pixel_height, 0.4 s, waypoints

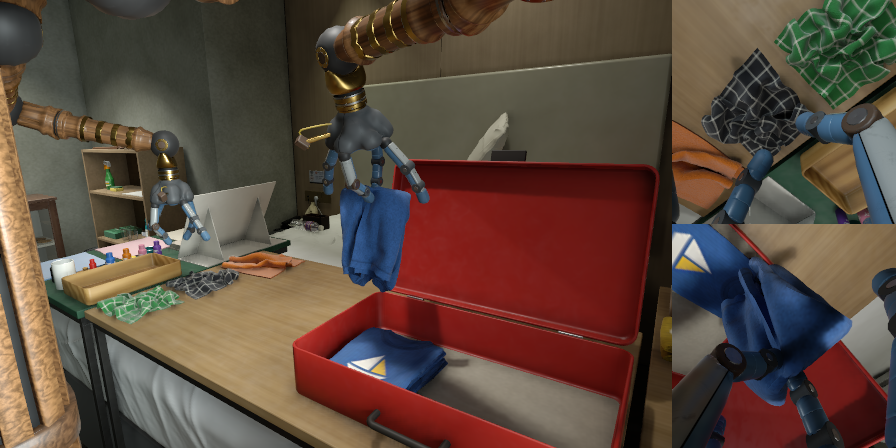R 69 143 880, 21 94 27, 58 -34 74, 1, tips 0 -12 178, 116 0 177, 1 9 181, -116 0 177. L -504 323 1280, 1 100 0, -59 0 -81, 40, tips 0 30 179, 146 0 158, 0 -30 178, -146 0 157. Base. Camera 502, -1 23 97, 100 4 0

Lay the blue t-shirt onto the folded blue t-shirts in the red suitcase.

R403201340501501499499t500522485i500500500m499463471r500500500 L176236178500500500501t500501500i500500500m500499501r500500500 B500500500
